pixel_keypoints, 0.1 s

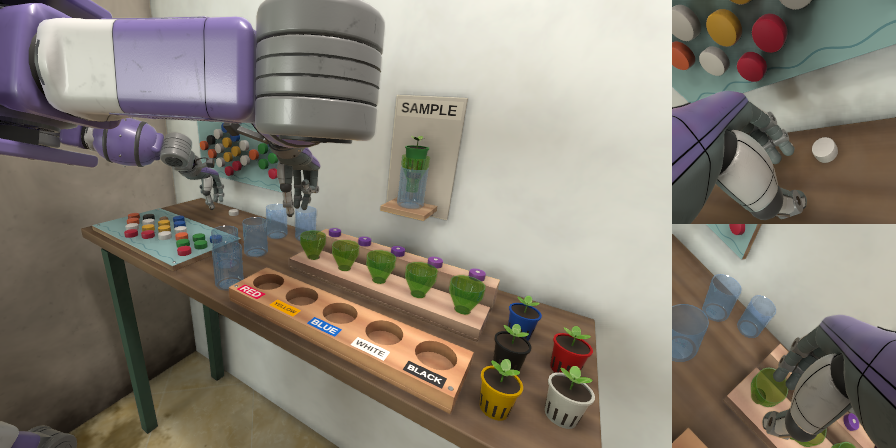R -82 -37 697, -3 93 36, 32 -33 89, 32, tips 15 23 124, 23 71 126, 6 70 125, -10 40 66. L -375 -70 1065, 6 87 48, -7 49 -87, 38, tips 16 -21 125, 24 -73 125, 6 -73 125, -10 -40 66. Base. Camera 1189, 4 -93 -36

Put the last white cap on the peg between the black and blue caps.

R458382500452478496464466504t500500500i500500500r500500500 L381417519388476522395461526t500500500i500500500m500500500r500500500 B500500500
